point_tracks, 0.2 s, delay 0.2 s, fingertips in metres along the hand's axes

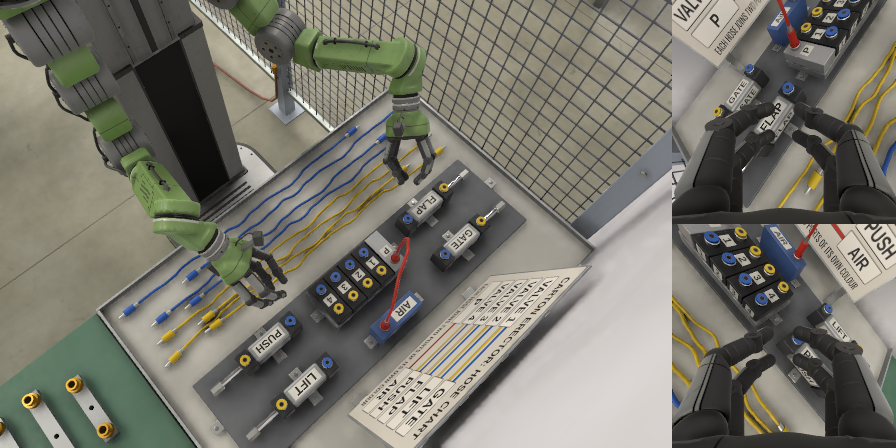R -125 134 1083, 64 58 50, 0 66 -75, 20, tips 18 -18 146, 18 18 146, -18 18 147, -18 -18 147. L 168 -106 1194, 11 94 33, -92 -3 40, 20, tips 18 18 146, 18 -18 146, -18 -18 146, -18 18 147. Base. Camera 1159, 1 -40 -91
0: (229.9, 256.7, 1.022)
1: (274.5, 281.4, 1.098)
2: (272.8, 296.2, 1.068)
3 thumb: (0.018, -0.018, 0.146)
4 index: (0.018, 0.018, 0.146)
5 middle: (-0.018, 0.018, 0.147)
6 ring: (-0.018, -0.018, 0.147)
10: (406.5, 122.4, 1.154)
11: (401.4, 175.9, 1.201)
12: (418.6, 175.8, 1.186)
13 thumb: (0.018, 0.018, 0.146)
14 index: (0.018, -0.018, 0.146)
15 middle: (-0.018, -0.018, 0.146)
16 ring: (-0.018, 0.018, 0.147)
base: (0.000, 0.000, 0.000)

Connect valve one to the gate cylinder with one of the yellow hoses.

0: (223.6, 273.8, 1.005)
1: (257.9, 295.4, 1.102)
2: (260.5, 310.5, 1.073)
10: (424.6, 117.9, 1.155)
11: (415.4, 165.2, 1.231)
12: (431.8, 168.2, 1.213)
15 middle: (-0.018, -0.019, 0.147)
